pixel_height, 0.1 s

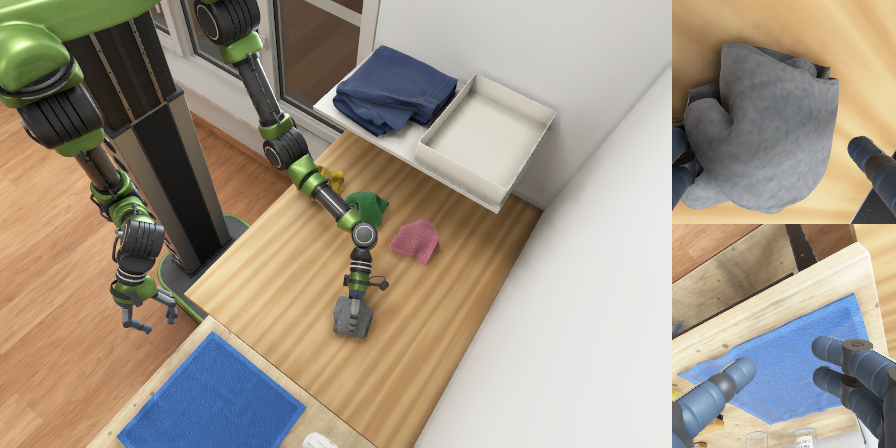R -373 1010 326, 24 91 -34, 86 -4 51, 37, tips 0 -27 146, 12 27 146, -12 27 146. L 112 1200 420, -6 88 -48, -13 -48 -87, 85, tips 0 53 145, 12 -50 147, -12 -50 147. Base. Camera 1241, 4 85 52, 100 -5 0

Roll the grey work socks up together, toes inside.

R157321231500500500500t500500500i500500500m500500500 L353311039507500500509t500500500i500492499m500490499 B500500500
